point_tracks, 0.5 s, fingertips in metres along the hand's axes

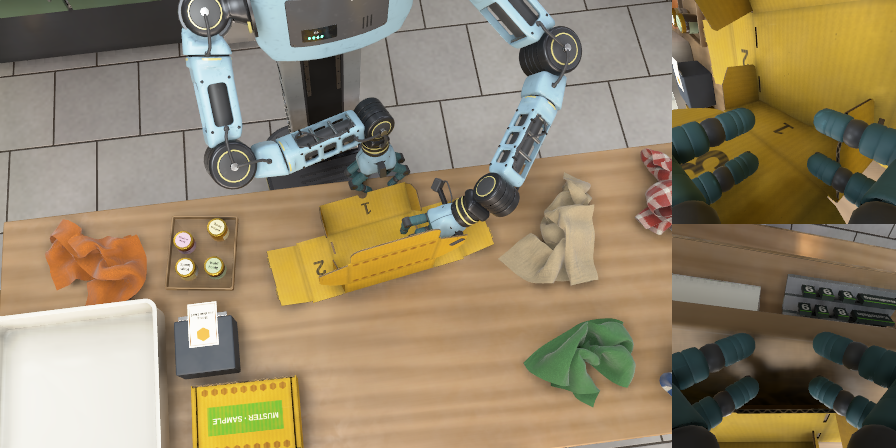R 96 -91 1524, 9 55 83, 96 -27 8, 36, tips 19 -26 110, 19 26 111, -19 26 111, -19 -27 111. L 153 39 1391, -70 43 58, 66 6 75, 36, tips 18 26 111, 19 -26 111, -19 -26 111, -19 25 110. Base. Camera 1411, -2 -33 -94
0: (374.6, 150.2, 1.425)
1: (365.1, 186.9, 1.522)
2: (388.1, 180.5, 1.527)
3 thumb: (0.019, -0.026, 0.110)
4 index: (0.019, 0.026, 0.111)
5 middle: (-0.019, 0.026, 0.111)
6 ring: (-0.019, -0.027, 0.111)
10: (453.3, 216.6, 1.322)
11: (415.4, 241.9, 1.412)
12: (400.0, 240.7, 1.370)
13 thumb: (0.018, 0.026, 0.111)
14 index: (0.019, -0.026, 0.111)
15 middle: (-0.019, -0.026, 0.111)
16 ring: (-0.019, 0.025, 0.110)
base: (0.000, 0.000, 0.000)

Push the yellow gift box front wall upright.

0: (378.1, 155.6, 1.395)
1: (369.3, 195.8, 1.487)
2: (393.2, 189.0, 1.491)
3 thumb: (0.019, -0.027, 0.110)
10: (453.2, 217.4, 1.326)
11: (414.9, 242.1, 1.416)
12: (399.7, 241.1, 1.373)
15 middle: (-0.019, -0.027, 0.111)
16 ring: (-0.019, 0.035, 0.114)
